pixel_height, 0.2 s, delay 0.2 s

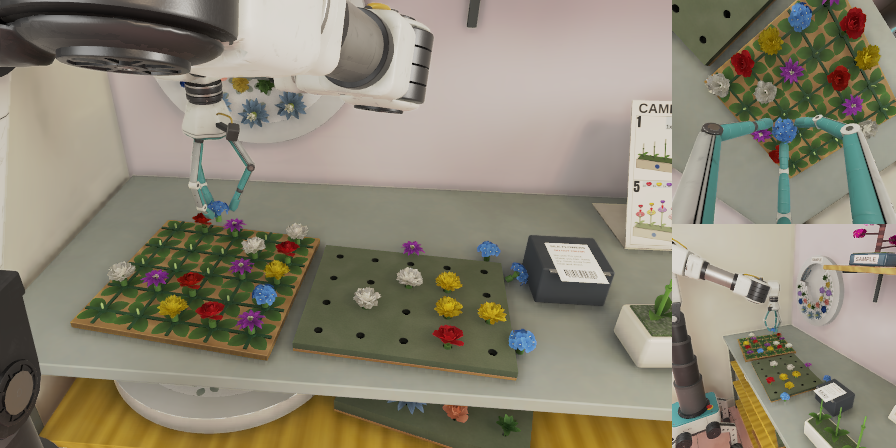R -215 483 856, -1 100 0, -98 -1 -19, 38, tips 0 -26 199, 23 12 199, -22 12 199. Base. Camera 604, 0 52 86, 100 -1 0

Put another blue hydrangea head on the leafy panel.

R220232064500500500497t500501500i498499499m502499499 B500500500
